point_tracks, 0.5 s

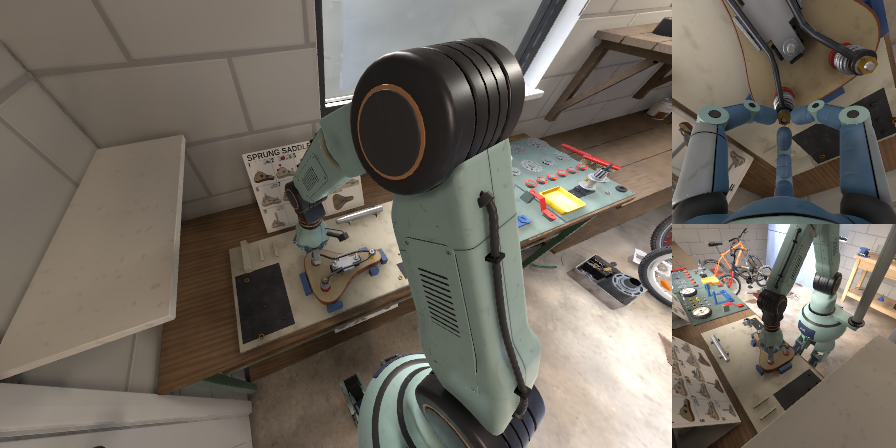R -66 88 697, 0 64 77, -72 54 -44, 18, tips 0 -17 133, 15 9 133, -14 9 133. Base. Head -22 51. Camera 709, 0 -63 -77
0: (310.5, 227.4, 0.605)
1: (318.5, 247.8, 0.706)
2: (309.2, 255.0, 0.689)
3: (0.000, -0.017, 0.133)
4: (0.015, 0.009, 0.133)
5: (-0.014, 0.009, 0.133)
base: (0.000, 0.000, 0.000)
head: (-0.376, 0.886)

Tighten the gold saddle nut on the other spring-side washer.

0: (310.4, 227.6, 0.605)
1: (315.0, 247.8, 0.706)
2: (312.8, 255.3, 0.689)
3: (0.000, -0.012, 0.133)
4: (0.011, 0.006, 0.133)
5: (-0.010, 0.006, 0.133)
head: (-0.375, 0.886)
